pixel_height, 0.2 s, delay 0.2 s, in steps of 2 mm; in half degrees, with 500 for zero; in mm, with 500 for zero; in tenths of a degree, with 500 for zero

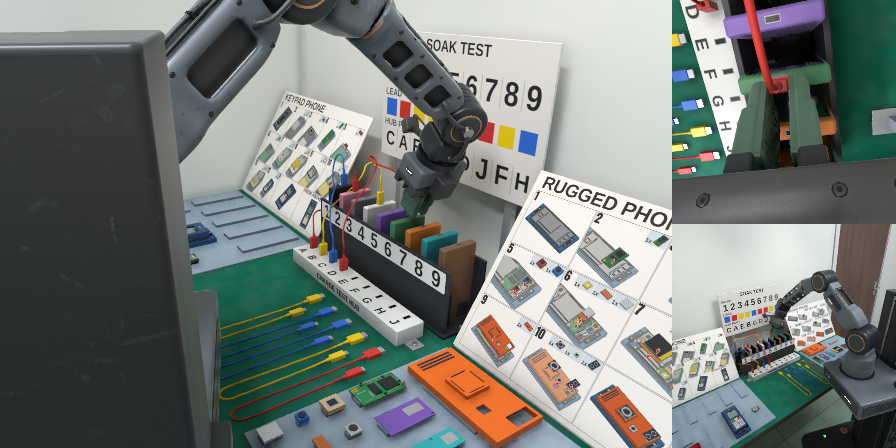R 136 329 855, -23 90 38, 85 0 52, 11. Base. Camera 1307, 0 39 92, 100 0 0

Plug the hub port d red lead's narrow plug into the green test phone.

R413210483500500500489 B500500500
